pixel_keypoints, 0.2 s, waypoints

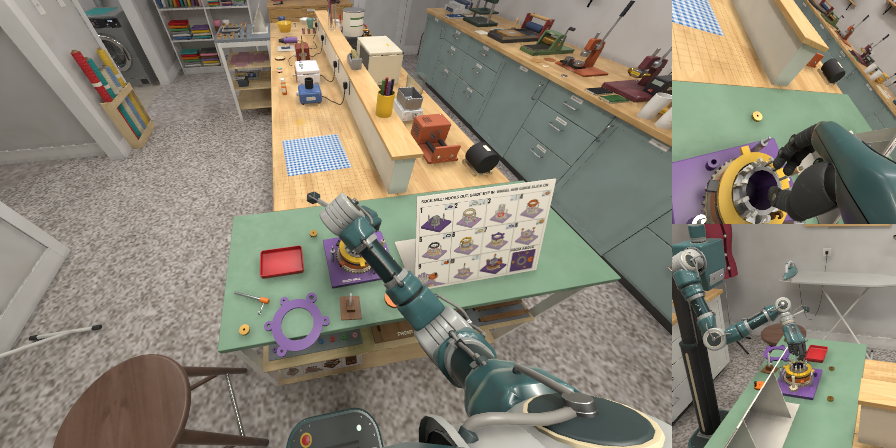R 67 29 745, 2 62 78, 62 -62 48, 20, tips 15 29 125, 23 64 126, 6 64 125, -10 40 66, -22 39 59. Base. Head -10 50. Camera 731, 0 -64 -77

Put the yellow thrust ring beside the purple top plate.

R525471506518517508525507502t500500500i500501500m500500501r500500500l500500499 B500500500 E500500
